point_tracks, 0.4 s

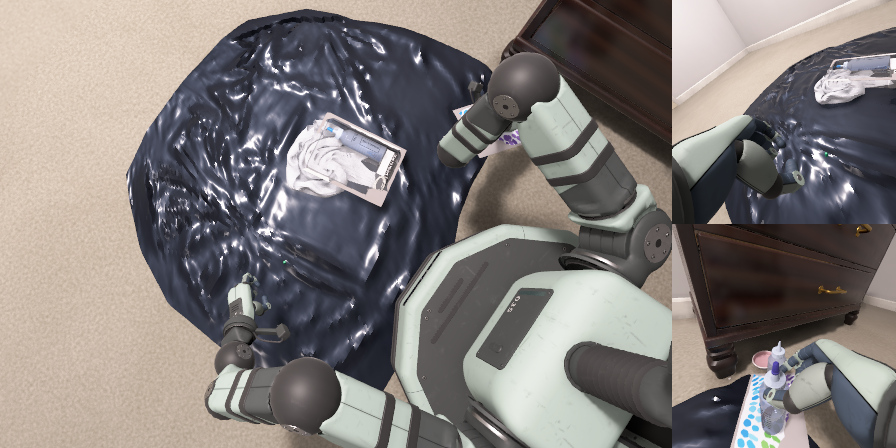R 382 -276 995, 10 -56 83, 99 8 -7, 14, tips 12 21 104, 13 57 105, 5 38 53, -8 36 47. L -161 147 942, 32 -5 95, 49 86 -12, 11, tips 15 -23 91, 14 -56 92, 6 -37 62, -9 -34 56. Camera 1122, -1 -13 -99
0: (513.3, 122.2, 0.896)
1: (493.2, 102.8, 0.996)
2: (508.3, 103.8, 0.994)
3: (0.012, 0.021, 0.104)
4: (0.013, 0.057, 0.105)
5: (0.005, 0.038, 0.053)
6: (-0.008, 0.036, 0.047)
10: (231.2, 302.3, 0.829)
11: (264.6, 296.5, 0.940)
12: (257.9, 284.0, 0.944)
13: (0.015, -0.023, 0.091)
14: (0.014, -0.056, 0.092)
15: (0.006, -0.037, 0.062)
16: (-0.009, -0.034, 0.056)

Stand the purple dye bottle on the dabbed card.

0: (515.6, 122.2, 0.903)
1: (499.8, 102.2, 1.002)
2: (508.5, 103.2, 1.001)
3: (0.013, 0.029, 0.102)
4: (0.014, 0.050, 0.103)
5: (0.005, 0.037, 0.054)
10: (231.2, 302.4, 0.829)
11: (264.5, 296.3, 0.940)
12: (258.0, 284.1, 0.944)
13: (0.014, -0.023, 0.091)
